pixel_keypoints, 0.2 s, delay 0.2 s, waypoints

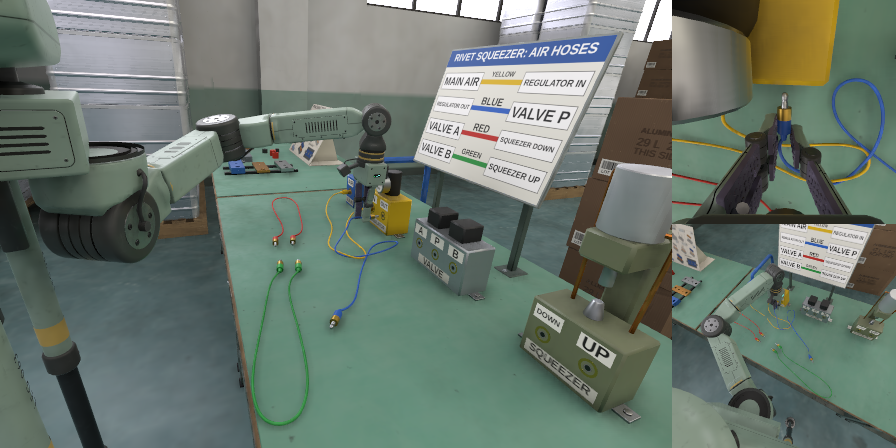R 75 -27 917, -7 90 44, 37 43 -82, 13. Base. Camera 382, 4 -92 -38

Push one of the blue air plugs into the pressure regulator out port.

R538419506530481500534485512 B500500500
